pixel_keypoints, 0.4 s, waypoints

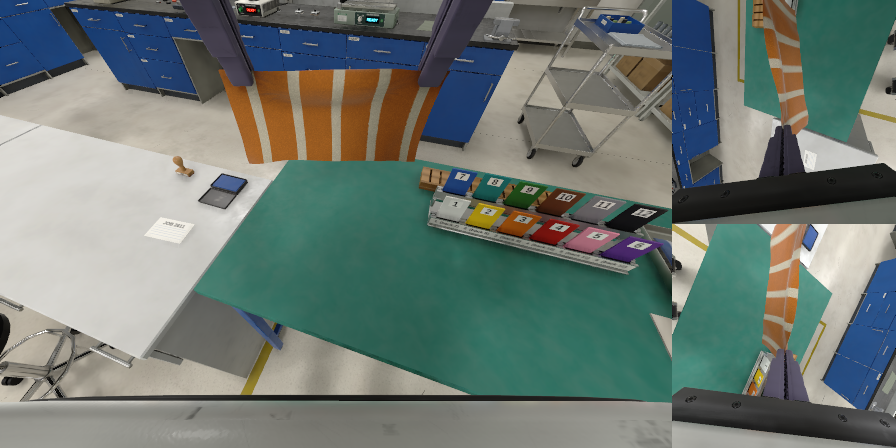R 108 -173 265, 0 17 98, 0 -98 17, 2. L -108 -174 265, -1 17 99, 0 99 -17, 2. Base. Head 0 52. Camera 537, 0 -62 -79

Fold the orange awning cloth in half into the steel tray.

R672093499595279501594259498 L327093501403278502404258499 B500500484
